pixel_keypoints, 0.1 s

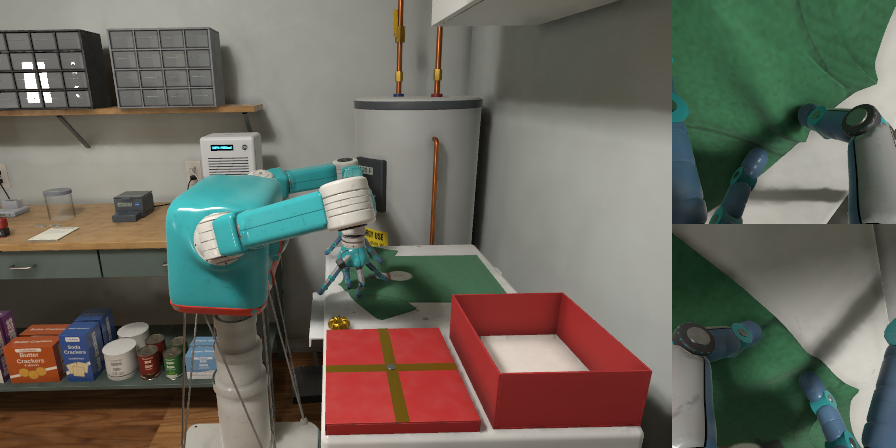R 48 175 1199, 2 96 29, -38 -26 89, 42, tips 0 -30 123, 95 0 110, 0 25 123, -95 0 110. L 52 111 1407, 3 96 28, -46 26 -85, 36, tips 0 23 123, 93 0 111, 0 -27 123, -92 0 112. Base. Camera 529, -2 -96 -29

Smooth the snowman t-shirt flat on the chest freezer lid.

R516534503521602506512591500t500499500i502500499m500496501r498500499 L515498499512556502518549497t500495500i503500497m500504500r496500496 B500500500
